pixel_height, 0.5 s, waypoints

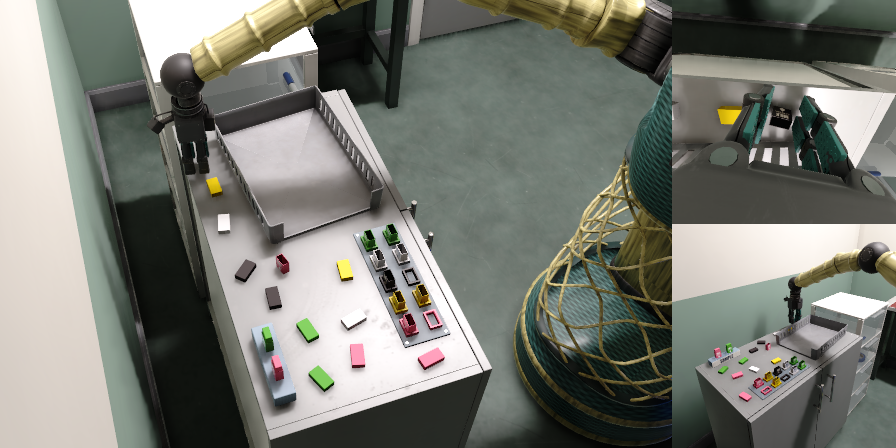R -278 1231 1172, -1 100 0, -12 0 99, 36. Base. Camera 1264, 1 78 63, 100 -2 0

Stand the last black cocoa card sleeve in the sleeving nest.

R195158034500500500487
